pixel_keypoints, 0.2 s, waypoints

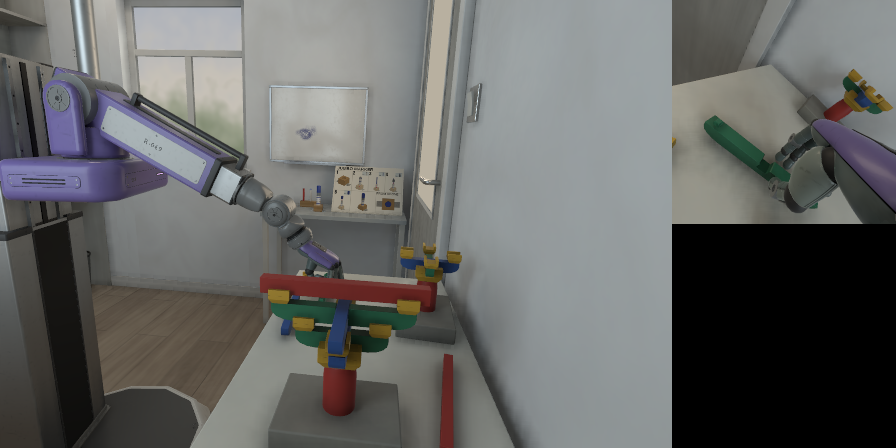R -29 165 921, -3 97 23, 100 5 -4, 21, tips 15 30 122, 24 67 123, 6 65 123, -9 32 78, -18 32 70. Base. Camera 1149, 4 -97 -23

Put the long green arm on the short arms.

R489530501481597501494598502t500504500i500498500m500495500r500500500l500500500 B500500500
